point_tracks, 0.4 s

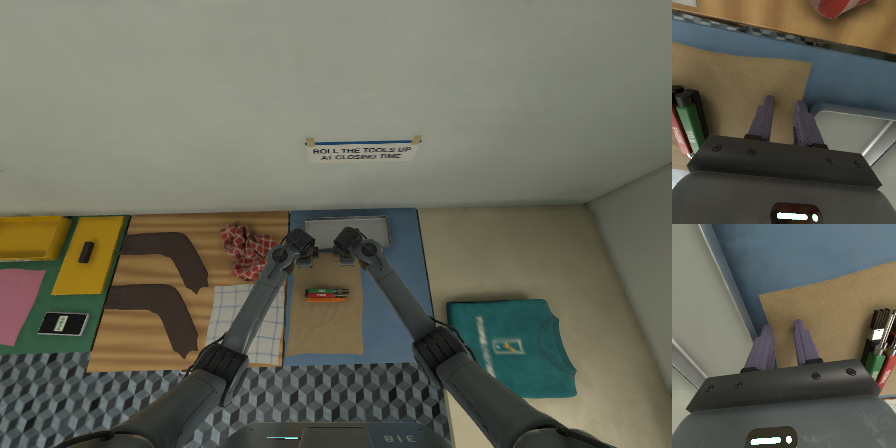R 37 126 922, 0 36 93, 0 93 -36, 30. L -104 130 920, 0 36 93, -1 -93 36, 30. Base. Head 0 69. Camera 918, 0 -36 -93
0: (346.2, 248.3, 0.810)
1: (344.7, 250.5, 0.931)
2: (345.0, 263.6, 0.913)
10: (303.1, 249.6, 0.809)
11: (307.3, 251.5, 0.929)
12: (306.8, 264.9, 0.911)
base: (0.000, 0.000, 0.000)
head: (0.002, 1.200)

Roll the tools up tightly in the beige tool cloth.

0: (346.4, 251.2, 0.809)
1: (344.9, 255.8, 0.926)
2: (345.1, 263.6, 0.915)
10: (302.8, 252.7, 0.807)
11: (307.0, 256.8, 0.924)
12: (306.7, 264.9, 0.913)
